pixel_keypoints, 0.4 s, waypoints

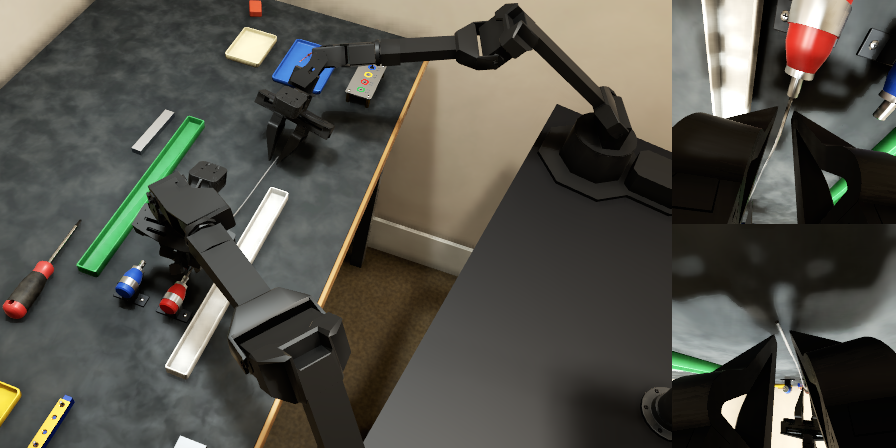R -114 -126 1247, -43 85 30, 88 47 -6, 14. L -227 63 1052, -3 52 86, -94 -31 15, 15. Camera 924, 9 -62 -78

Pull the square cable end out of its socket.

R464312499433395499443402500 L346500500352554499363561501
